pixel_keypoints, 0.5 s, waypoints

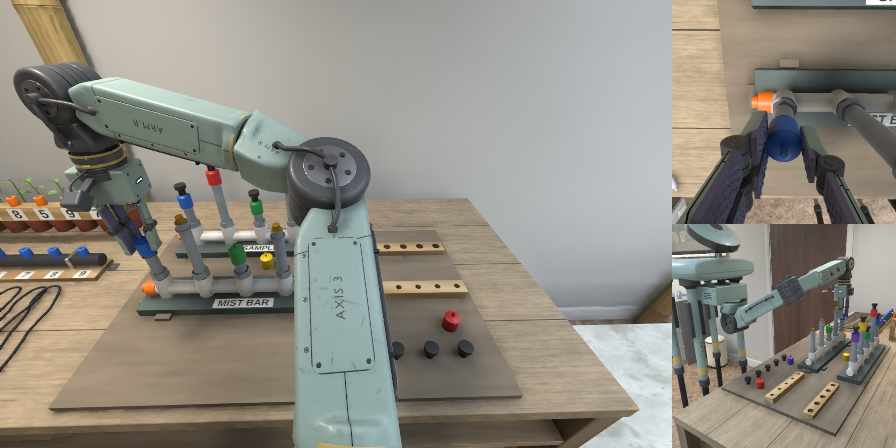R -352 29 505, -1 81 59, 100 -1 2, 27. Base. Head 0 35. Camera 488, 0 -82 -58

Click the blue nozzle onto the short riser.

R283449528302534523321533522 B500500500 E501499
